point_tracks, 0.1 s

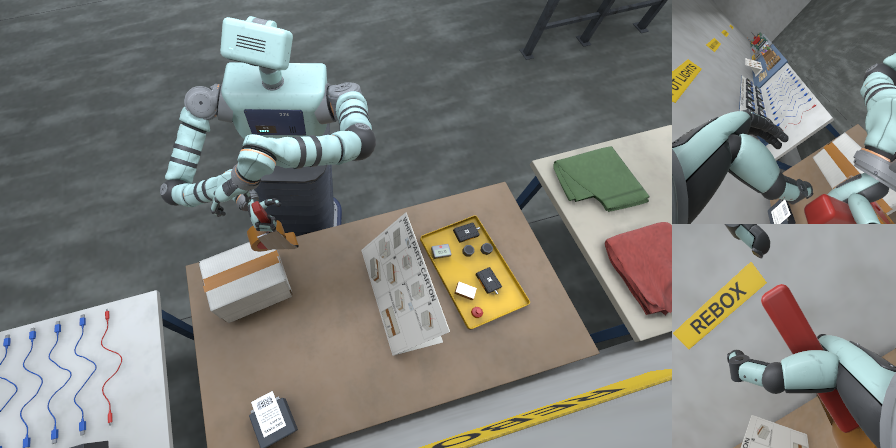R -143 -3 1072, 98 19 -3, -18 88 -44, 4, tips 68 16 84, 22 34 57, 8 30 59. L -253 -49 975, 1 39 92, 90 -40 16, 56, tips 12 -5 104, 17 -74 105, 3 -73 105. Base. Camera 1480, -2 -43 -90
0: (239.9, 213.7, 1.076)
1: (283.7, 218.1, 1.078)
2: (281.6, 225.7, 1.067)
3: (0.068, 0.016, 0.084)
4: (0.022, 0.034, 0.057)
5: (0.008, 0.030, 0.059)
10: (219.9, 179.7, 0.865)
11: (247.7, 197.7, 0.981)
12: (219.0, 209.4, 0.969)
13: (0.012, -0.005, 0.104)
14: (0.017, -0.074, 0.105)
15: (0.003, -0.073, 0.105)
base: (0.000, 0.000, 0.000)

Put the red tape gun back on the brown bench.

0: (226.2, 211.8, 1.063)
1: (270.3, 214.2, 1.058)
2: (268.1, 221.9, 1.048)
3: (0.068, 0.016, 0.083)
4: (0.022, 0.036, 0.053)
5: (0.008, 0.032, 0.055)
10: (223.8, 165.9, 0.846)
11: (252.3, 188.2, 0.960)
12: (222.3, 199.0, 0.949)
13: (0.013, -0.005, 0.104)
15: (0.004, -0.074, 0.105)
